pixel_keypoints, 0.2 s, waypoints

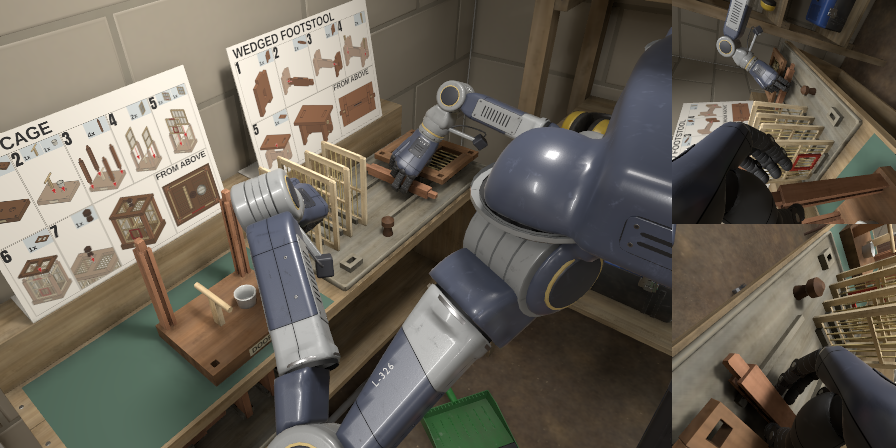R 171 -101 1291, -13 44 89, -64 65 -41, 26, tips 15 26 125, 24 67 125, 6 68 125, -10 40 66, -22 39 60. L -74 17 870, -37 42 83, -67 49 -55, 36, tips 14 -21 124, 21 -72 126, 4 -72 126, -13 -73 122, -27 -75 110. Base. Camera 751, -5 -79 -61

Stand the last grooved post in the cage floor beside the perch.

R584394501574429499565444501t500500499i500500500m500499499r500500500l500500500 L478464500442526502465502499t500500500i500500500m500499500r500500500l499500500 B500500500
